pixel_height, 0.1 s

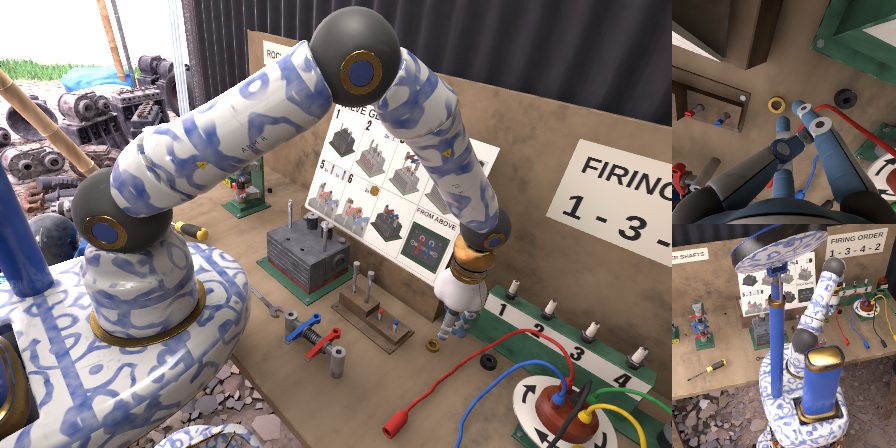R 256 544 503, 3 99 11, 57 8 -82, 30, tips 0 34 130, 13 13 155, -15 8 155. Base. Camera 609, 4 54 84, 100 -7 0

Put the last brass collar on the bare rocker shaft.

R453323073504464494501t500500500i500500500m500500500 B500500500
